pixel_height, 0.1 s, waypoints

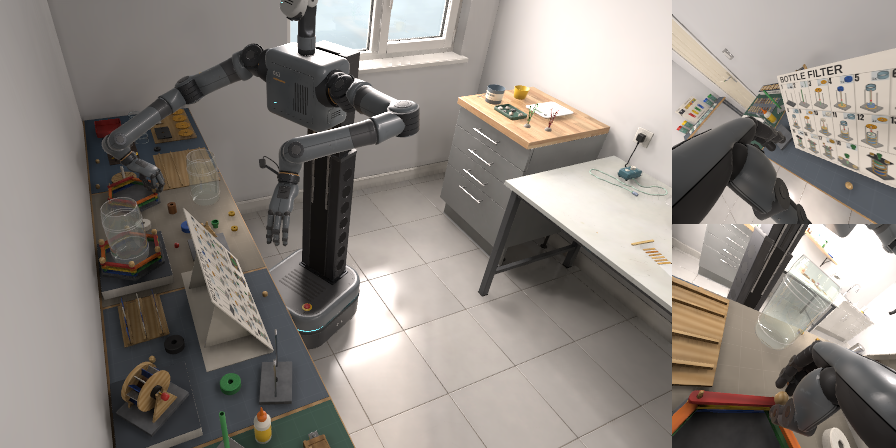R -661 1072 1590, 5 100 -1, 99 -5 -14, 22, tips 16 28 124, 25 66 124, 6 66 125, -13 41 65. L -121 871 1113, 1 100 0, 16 0 99, 96, tips 17 13 122, 29 -106 123, 6 -107 125, -18 -107 121. Base. Camera 1143, 3 61 80, 100 -6 0

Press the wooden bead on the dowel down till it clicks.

R153187070500500500499t500500500i500500500m500501500r500500502 L277227272 B500500500
